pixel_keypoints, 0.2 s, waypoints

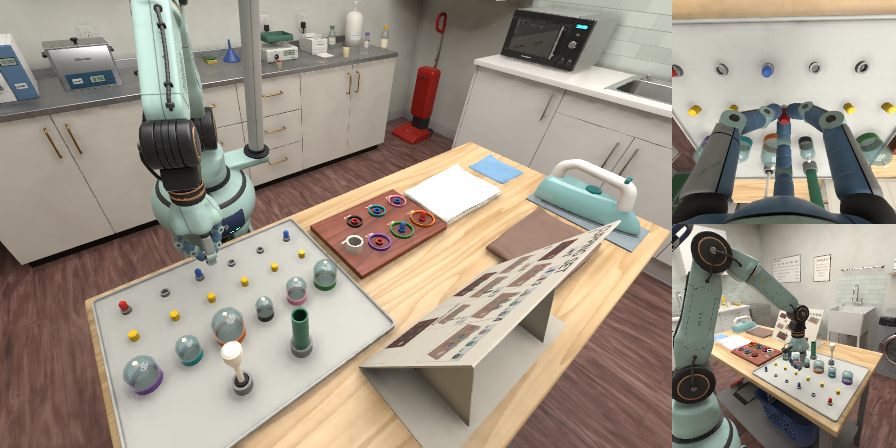R -269 65 666, -4 76 65, 99 -4 10, 8, tips 0 -11 146, 10 6 146, -11 6 146. Base. Camera 588, 4 -76 -65

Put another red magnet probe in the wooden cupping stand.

R414463546418529541427528540t500516492i479488487m520489487 B500500500
